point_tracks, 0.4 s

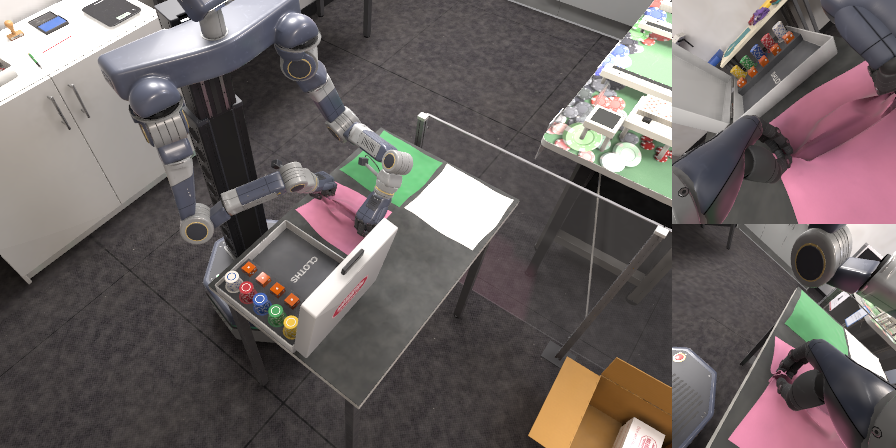R -50 -86 1656, 3 59 81, 65 -62 43, 0, tips 16 46 120, 23 62 124, 6 59 123, -10 41 58, -21 40 52. L 92 14 1575, 2 61 80, 65 -61 45, 0, tips 16 -46 122, 23 -59 125, 5 -56 124, -10 -43 56, -22 -42 51. Base. Camera 1284, -2 -60 -80
0: (317.3, 171.1, 1.559)
1: (317.2, 198.0, 1.651)
2: (321.4, 194.3, 1.660)
3: (0.016, 0.046, 0.120)
4: (0.023, 0.062, 0.124)
5: (0.006, 0.059, 0.123)
6: (-0.010, 0.041, 0.058)
7: (-0.021, 0.040, 0.052)
10: (366.3, 202.5, 1.480)
11: (367.2, 225.6, 1.580)
12: (363.1, 229.6, 1.571)
13: (0.016, -0.046, 0.122)
14: (0.023, -0.059, 0.125)
15: (0.005, -0.056, 0.124)
16: (-0.010, -0.043, 0.056)
17: (-0.022, -0.042, 0.051)
base: (0.000, 0.000, 0.000)

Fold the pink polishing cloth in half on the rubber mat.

0: (317.3, 171.6, 1.560)
1: (317.2, 198.6, 1.652)
2: (321.3, 194.8, 1.661)
3: (0.018, 0.063, 0.112)
4: (0.021, 0.047, 0.120)
5: (0.005, 0.048, 0.118)
6: (-0.011, 0.043, 0.056)
7: (-0.021, 0.041, 0.051)
10: (366.6, 203.1, 1.482)
11: (367.5, 225.9, 1.582)
12: (363.4, 230.0, 1.573)
13: (0.019, -0.067, 0.111)
14: (0.021, -0.045, 0.120)
15: (0.005, -0.044, 0.118)
16: (-0.010, -0.042, 0.056)
